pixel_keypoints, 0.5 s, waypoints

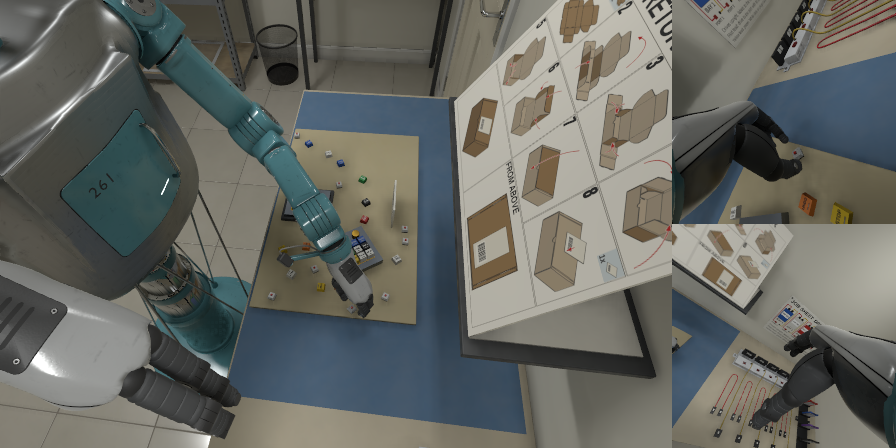R -132 107 281, 3 56 83, 95 25 -20, 96, tips 15 -12 123, 21 106 124, 4 106 125. L 34 166 827, 3 56 83, -70 -58 42, 19, tips 15 -23 124, 15 -71 125, 7 -43 74. Base. Camera 818, -3 -56 -83

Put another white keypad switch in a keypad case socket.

R204630500 L514584517510615512519629518t500492500i500508500m500500500 B500500500
